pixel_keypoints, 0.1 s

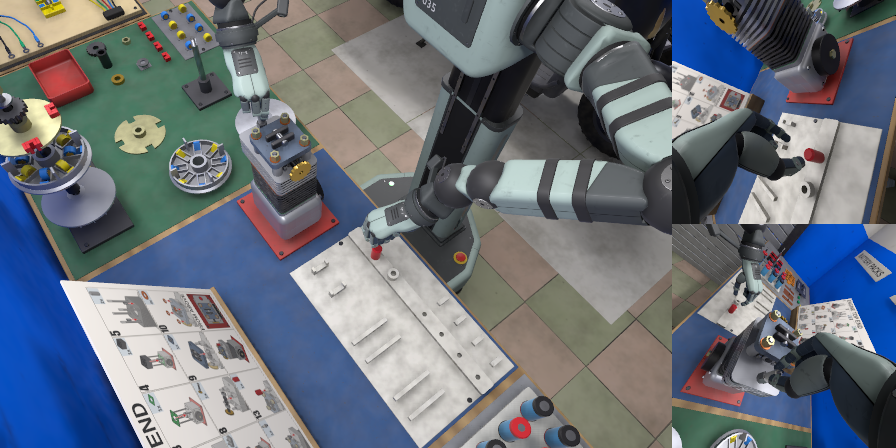R -129 -192 817, -3 48 88, 29 85 -45, 0, tips 11 30 104, 14 48 105, 6 38 53, -8 36 47. L 84 23 892, -4 48 88, 99 -9 10, 16, tips 13 -20 104, 13 -59 106, 5 -37 63, -8 -34 55. Base. Camera 880, 4 -48 -88

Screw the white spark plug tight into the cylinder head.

R416250502425326500423336502t504509497i501491497m500500500r500500500 L552467500551516500535518500t501500500i500500500m500500501r500500500 B500500500
